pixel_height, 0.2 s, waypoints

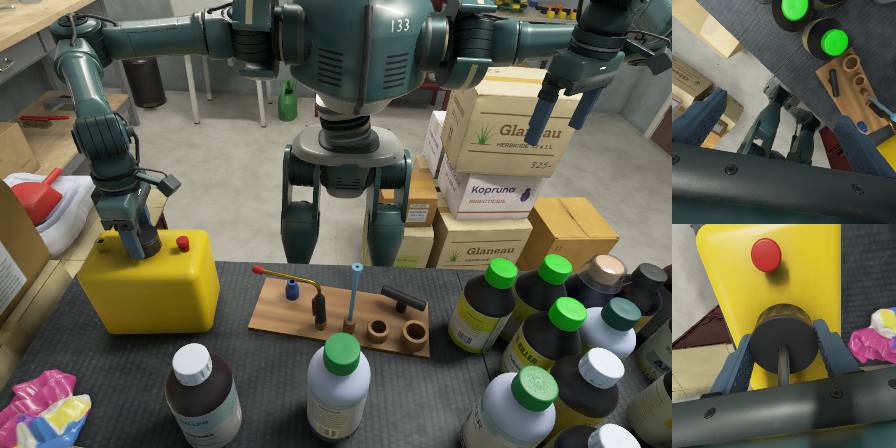R -325 515 514, 0 100 0, 11 0 -99, 58. L 378 292 586, 0 100 -1, -85 0 -53, 110. Base. Camera 731, 4 66 75, 100 -6 0

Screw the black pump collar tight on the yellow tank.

R142242207500501500490 L555128439 B500500500
